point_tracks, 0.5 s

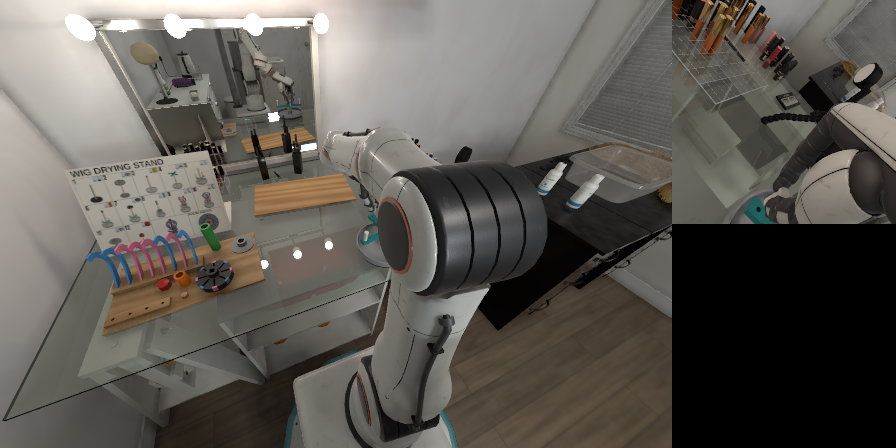R 134 -66 788, 13 73 67, 79 -49 38, 0, tips 21 53 177, 23 81 179, 9 64 90, -14 61 80, -32 60 73. Base. Camera 632, 0 -72 -69
0: (372.6, 174.3, 0.707)
1: (371.1, 205.4, 0.784)
2: (375.2, 202.8, 0.792)
3: (0.021, 0.053, 0.177)
4: (0.023, 0.081, 0.179)
5: (0.009, 0.064, 0.090)
6: (-0.014, 0.061, 0.080)
7: (-0.032, 0.060, 0.073)
base: (0.000, 0.000, 0.000)

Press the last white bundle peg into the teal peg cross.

0: (372.2, 176.4, 0.708)
1: (370.3, 207.0, 0.786)
2: (374.4, 204.3, 0.794)
3: (0.022, 0.066, 0.173)
4: (0.024, 0.068, 0.175)
6: (-0.015, 0.061, 0.080)
7: (-0.031, 0.060, 0.073)
base: (0.000, 0.000, -0.001)
